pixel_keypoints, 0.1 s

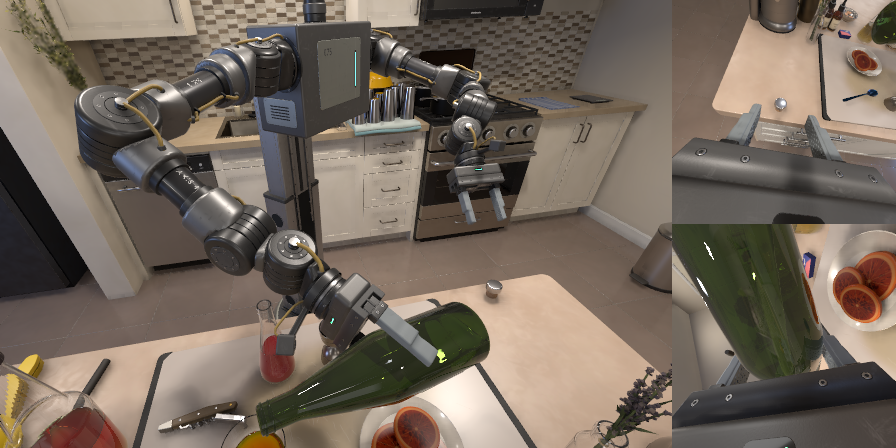R 92 175 383, 76 58 -29, -21 65 73, 81. L 339 -16 695, 14 95 -29, -99 11 -12, 62. Camera 535, -3 -84 -55

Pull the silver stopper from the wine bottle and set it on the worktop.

R500614496587693501560724488 L634417500630490500664484500
